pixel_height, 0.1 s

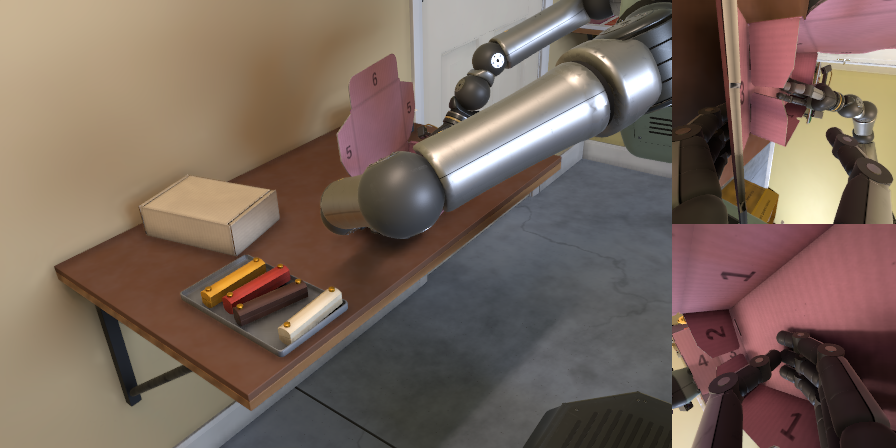R 138 677 1324, -51 76 -39, 59 65 49, 0, tips 0 -11 142, 23 1 146, 0 2 145, -23 0 145. L 77 618 1176, 47 34 81, 17 -94 30, 104, tips 0 59 145, 23 -62 146, 0 -62 145, -23 -62 145. Base. Camera 695, -4 49 87, 100 8 0

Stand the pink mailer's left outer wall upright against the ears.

R425192008499500499505t500500501i500501500m500509503r500502501 L403188090500500500498t500500500i500502501m500502501r500504501 B500500500
